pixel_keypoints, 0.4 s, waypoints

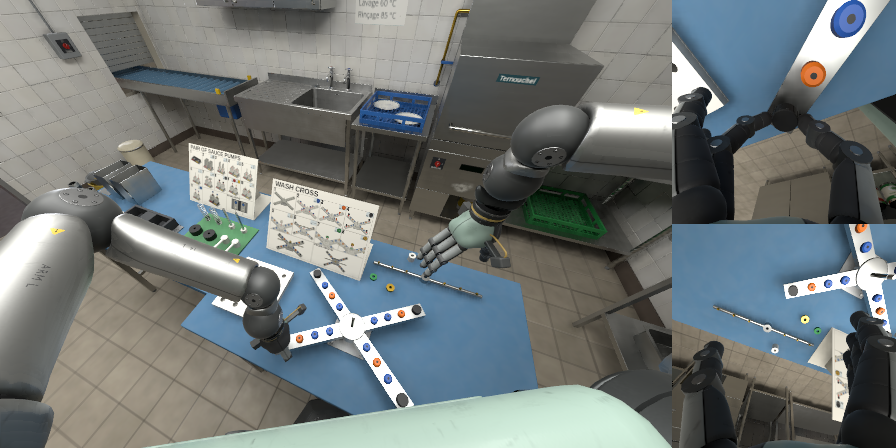R 281 84 528, 0 68 73, -99 9 -8, 126, tips 0 -75 145, 23 74 147, 0 74 147, -23 74 147. L -158 335 636, -5 62 78, 60 64 -48, 25, tips 0 23 145, 23 -79 145, 0 -20 147, -23 -87 141. Base. Head -7 47. Camera 779, 0 -68 -73

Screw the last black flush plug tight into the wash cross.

R641500500646547500588556500t500500500i500500500m500500500r500500500 L439653510454676517435671484t500503500i500499500m500496500r500500500 B500500500
